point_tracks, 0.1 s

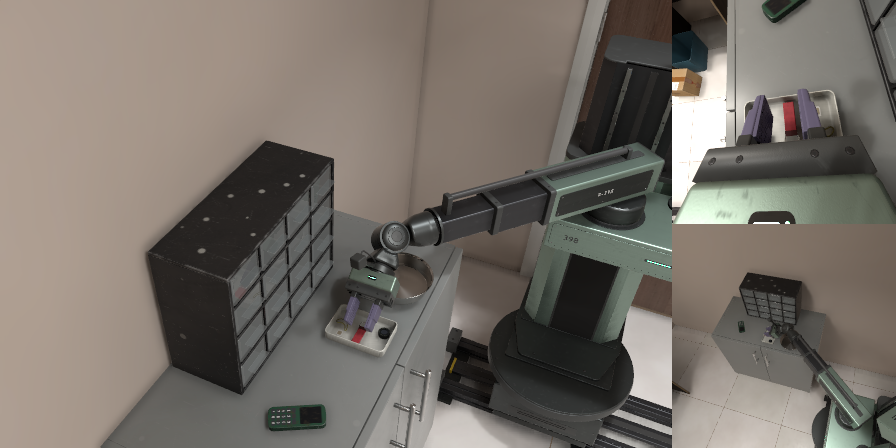R 48 195 1327, -36 90 -26, -91 -27 32, 34. Base. Camera 1035, 1 -78 -63
0: (379.0, 265.5, 1.359)
1: (371.0, 324.3, 1.319)
2: (346.5, 315.9, 1.336)
base: (0.000, 0.000, 0.000)

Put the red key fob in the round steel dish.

0: (378.8, 265.7, 1.358)
1: (370.7, 324.6, 1.319)
2: (346.2, 316.1, 1.337)
